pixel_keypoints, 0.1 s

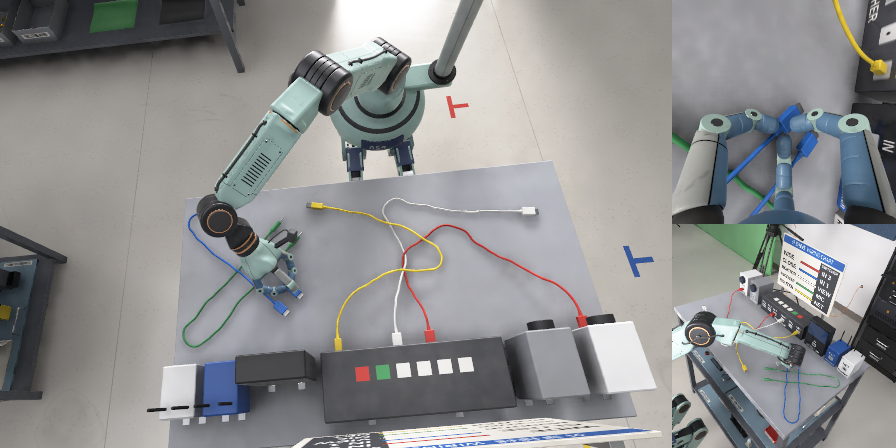R -107 148 966, 53 66 53, -28 73 -63, 15, tips 0 -15 132, 14 8 133, -13 8 133. Base. Camera 948, -7 -39 -92

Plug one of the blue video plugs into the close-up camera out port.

R422546504456585502452601506t500502498i496498497m504497497 B500500500
